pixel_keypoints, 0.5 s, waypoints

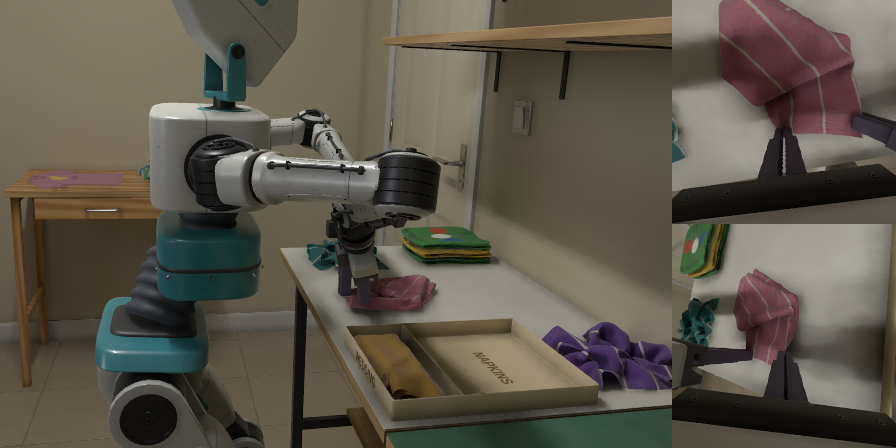R 59 150 1417, 10 69 72, 17 70 -70, 2. L 19 147 1535, -3 98 20, 22 20 -95, 6. Base. Camera 513, 5 -97 -23

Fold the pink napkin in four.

R523550499527602497528611500 L509519500509597502506594497 B500500500
